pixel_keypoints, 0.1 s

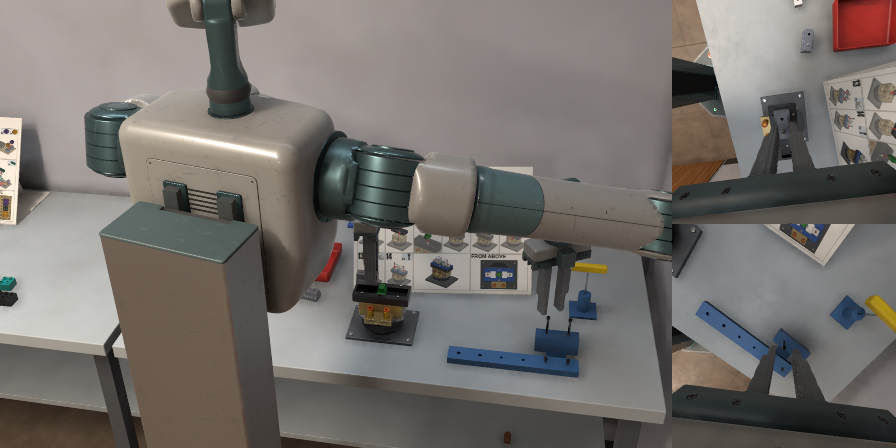R 448 170 1706, 4 85 52, 95 -19 23, 28. L 77 104 1785, 4 85 52, 21 -52 83, 17. Base. Camera 2019, -4 -85 -52

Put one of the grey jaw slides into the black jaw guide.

R718549500 L533506498536569497534578506 B500500500
